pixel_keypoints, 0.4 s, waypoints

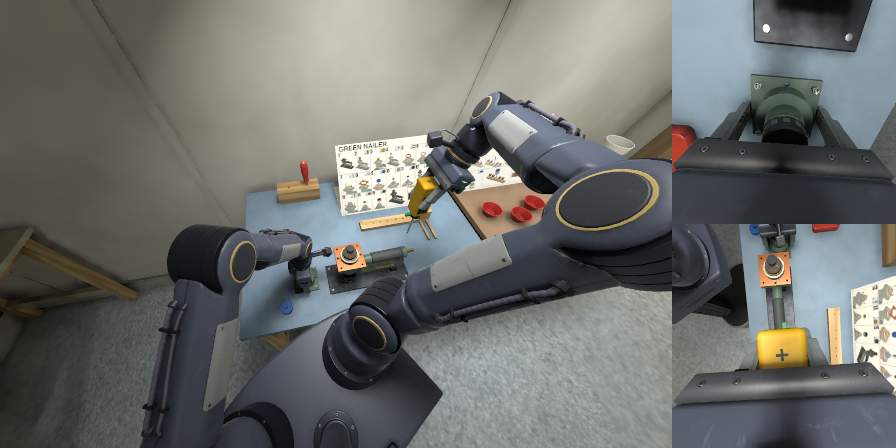R 218 -67 580, -40 62 68, -20 -78 59, 42. L -110 194 810, 0 60 80, 20 78 -59, 88. Base. Head -41 53. Camera 1589, 0 -60 -80

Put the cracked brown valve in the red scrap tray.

R618404498587470504579450494 L463544443470592448466550452 B500500500
